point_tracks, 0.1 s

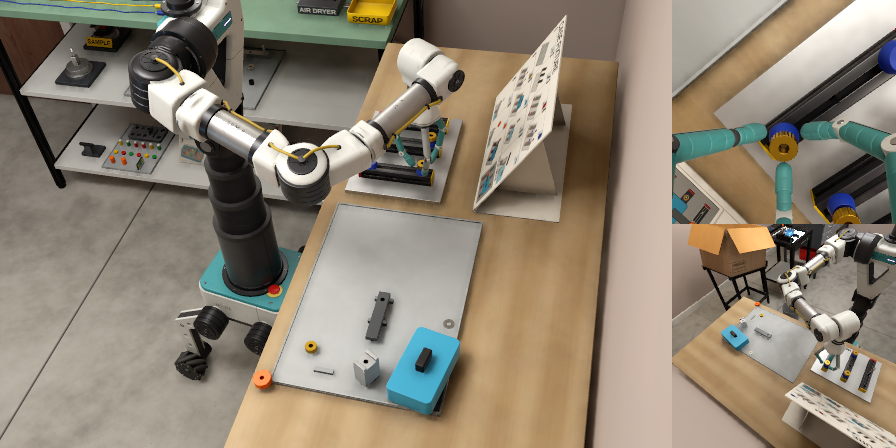R 201 -138 1910, 9 68 73, -12 -72 69, 35, tips 0 -24 199, 21 12 199, -20 12 199. Base. Camera 1375, -9 -68 -72
0: (420.8, 123.6, 1.822)
1: (423.8, 171.3, 1.891)
2: (419.4, 155.5, 1.929)
3: (0.000, -0.024, 0.199)
4: (0.021, 0.012, 0.199)
5: (-0.020, 0.012, 0.199)
base: (0.000, 0.000, 0.000)

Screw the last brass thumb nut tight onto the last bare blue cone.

0: (420.8, 123.6, 1.822)
1: (424.0, 171.9, 1.889)
2: (419.3, 154.9, 1.930)
3: (0.000, -0.026, 0.199)
4: (0.023, 0.013, 0.199)
5: (-0.023, 0.013, 0.199)
